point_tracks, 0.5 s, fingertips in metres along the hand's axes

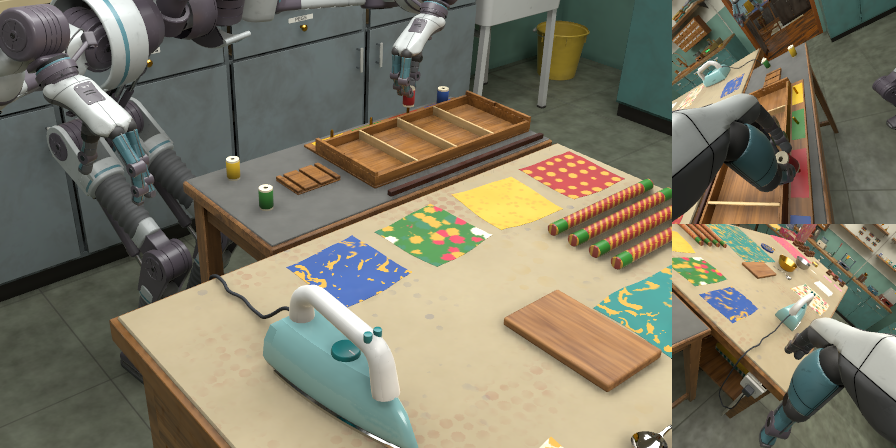R -357 -75 1338, 0 86 51, 80 31 -51, 119, tips 21 -14 152, 30 130 154, 6 130 155. L 169 -327 1971, -1 86 51, 52 -43 73, 18, tips 21 -37 153, 30 -74 154, 5 -76 154. Base. Camera 808, 0 -86 -51
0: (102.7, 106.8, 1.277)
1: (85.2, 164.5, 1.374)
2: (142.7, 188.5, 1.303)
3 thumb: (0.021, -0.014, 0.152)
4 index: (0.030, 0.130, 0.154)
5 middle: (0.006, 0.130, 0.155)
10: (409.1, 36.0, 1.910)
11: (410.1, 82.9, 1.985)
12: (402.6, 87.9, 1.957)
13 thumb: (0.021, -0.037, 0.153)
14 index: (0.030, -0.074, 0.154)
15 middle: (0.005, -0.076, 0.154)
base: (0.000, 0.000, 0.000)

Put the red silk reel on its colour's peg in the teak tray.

0: (102.7, 106.8, 1.277)
1: (85.1, 164.5, 1.374)
2: (142.6, 188.5, 1.303)
10: (408.8, 40.9, 1.916)
11: (408.4, 88.4, 1.986)
12: (403.9, 91.4, 1.969)
13 thumb: (0.021, -0.044, 0.151)
14 index: (0.030, -0.071, 0.153)
15 middle: (0.006, -0.072, 0.152)
